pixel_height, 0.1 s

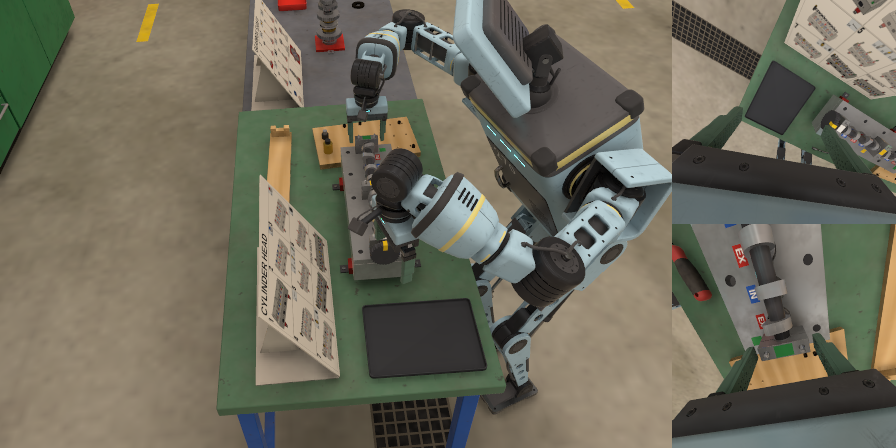R 48 1070 1366, 0 100 -1, -100 0 -7, 77. L 79 890 764, 0 100 0, -36 0 93, 110. Base. Camera 1229, -3 72 69, 100 4 0

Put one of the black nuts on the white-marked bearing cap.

R366134167500500500500
